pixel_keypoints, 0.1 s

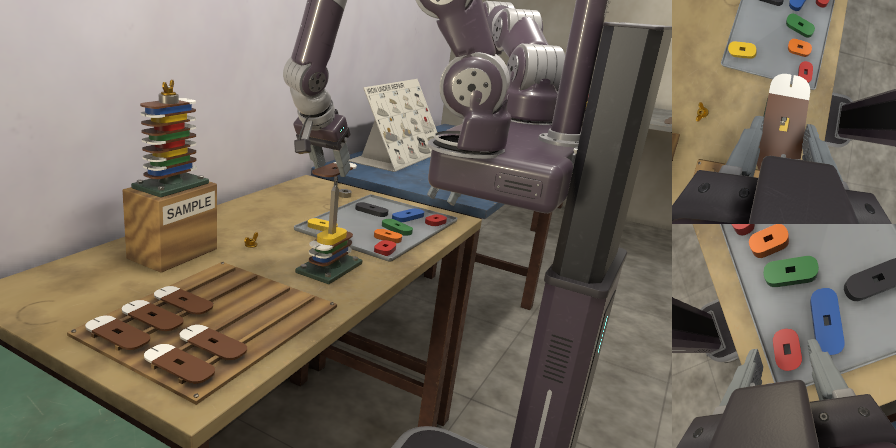R 289 -75 1642, -44 89 -7, -69 -29 66, 57. L -8 -120 1240, 20 65 73, 86 24 -45, 49. Base. Camera 1347, 7 -93 -35

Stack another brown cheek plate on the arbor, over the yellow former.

R623400500 L483344506509415506485407504 B500500500
